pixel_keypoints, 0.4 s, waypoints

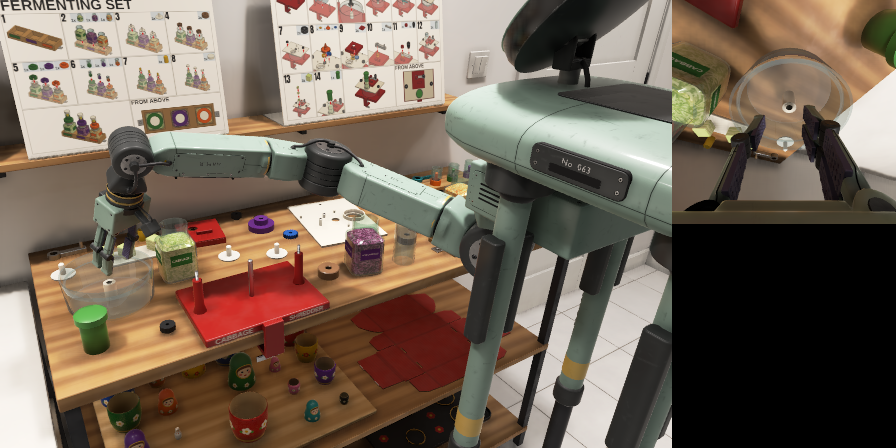R -432 63 1046, -34 75 57, -50 37 -79, 48. Base. Camera 632, 3 -90 -44

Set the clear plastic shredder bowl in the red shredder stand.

R284478505290537504262558504 B500500500
